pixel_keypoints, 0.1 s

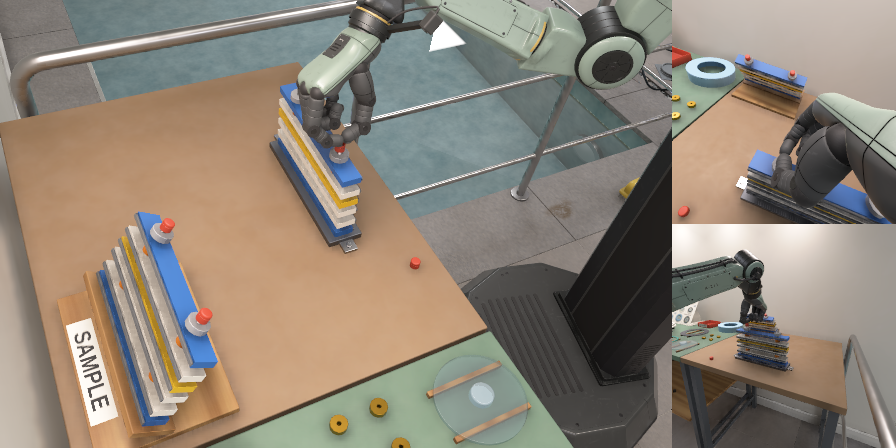R 7 -118 956, 8 87 49, -90 28 -35, 0, tips 23 45 128, 25 63 131, 8 52 90, -14 49 79. Base. Camera 812, 9 -65 -75

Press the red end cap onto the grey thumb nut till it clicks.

R497271506509386506498390506t499503501i500500500m500500500r500500500 B500500500
